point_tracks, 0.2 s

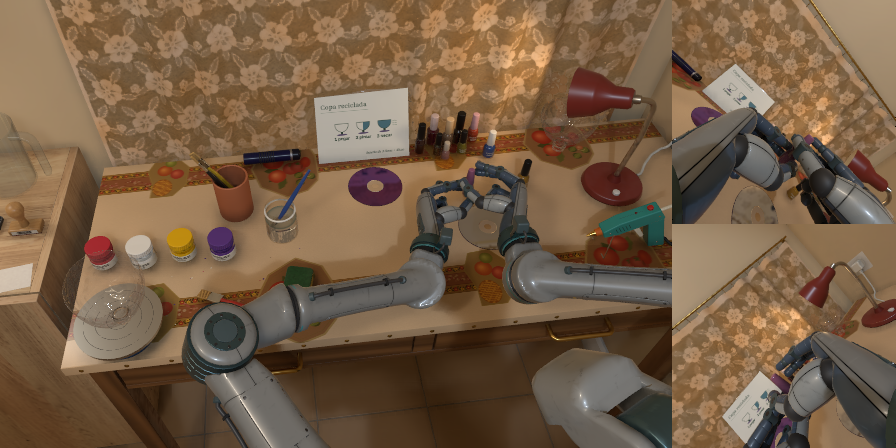R 245 -84 1000, -70 -51 51, 71 -57 41, 30, tips 15 25 122, 24 70 123, 6 70 123, -9 31 79, -18 32 70. L 236 -62 1025, 83 -42 37, 56 66 -51, 12, tips 15 -34 122, 24 -60 122, 6 -61 123, -8 -29 64, -17 -31 57. Camera 1654, -2 -65 -76
0: (532.1, 209.1, 0.939)
1: (464.4, 183.5, 0.990)
2: (481.6, 168.4, 1.010)
3: (0.015, 0.025, 0.122)
4: (0.024, 0.070, 0.123)
5: (0.006, 0.070, 0.123)
6: (-0.009, 0.031, 0.079)
7: (-0.018, 0.032, 0.070)
10: (413.5, 216.5, 0.981)
11: (470.5, 194.4, 1.017)
12: (458.8, 183.6, 1.033)
13: (0.015, -0.034, 0.122)
14: (0.024, -0.060, 0.122)
15: (0.006, -0.061, 0.123)
16: (-0.008, -0.029, 0.064)
17: (-0.017, -0.031, 0.057)

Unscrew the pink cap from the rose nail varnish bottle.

0: (531.7, 210.7, 0.939)
1: (465.8, 183.5, 0.992)
2: (479.4, 171.5, 1.008)
3: (0.015, 0.030, 0.122)
4: (0.024, 0.064, 0.123)
5: (0.006, 0.065, 0.123)
6: (-0.009, 0.031, 0.078)
7: (-0.018, 0.032, 0.071)
10: (413.5, 216.5, 0.981)
11: (468.4, 192.5, 1.020)
12: (460.9, 185.5, 1.030)
13: (0.017, -0.048, 0.117)
14: (0.023, -0.054, 0.121)
15: (0.006, -0.054, 0.120)
16: (-0.008, -0.029, 0.063)
17: (-0.016, -0.031, 0.058)
